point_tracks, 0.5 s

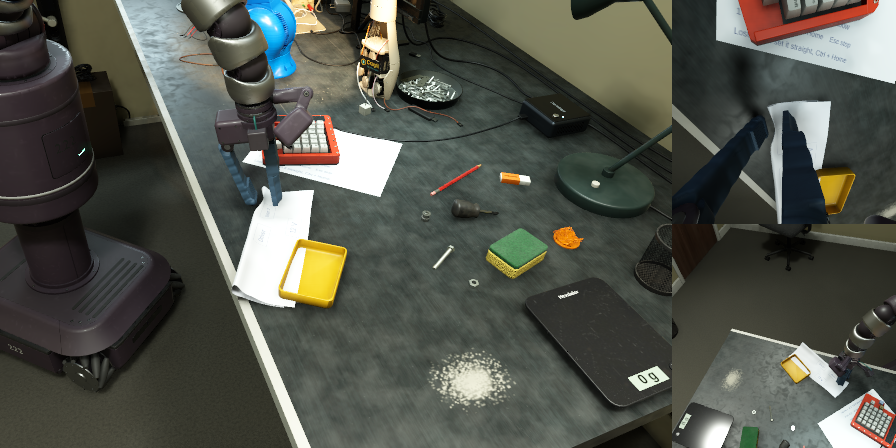R -122 -53 1128, 8 75 65, 99 -10 0, 28. Camera 713, 8 -76 -65
0: (260.9, 142.2, 1.050)
1: (258.5, 196.4, 1.128)
2: (283.6, 193.9, 1.128)

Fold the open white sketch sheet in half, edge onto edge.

0: (256.0, 144.1, 1.052)
1: (253.1, 198.1, 1.130)
2: (278.2, 194.6, 1.133)
